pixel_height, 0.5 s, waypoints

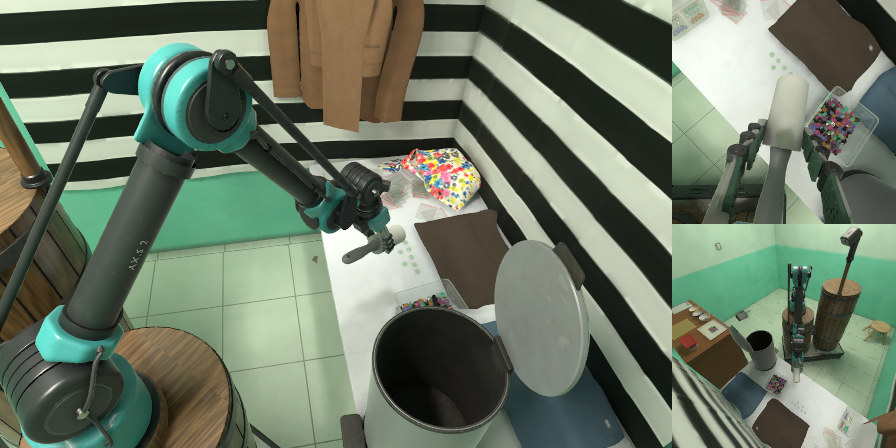R 119 856 799, 25 94 22, 71 -2 -71, 50. Camera 1104, 0 71 71, 100 -1 0

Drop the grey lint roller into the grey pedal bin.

R397254367487489513488
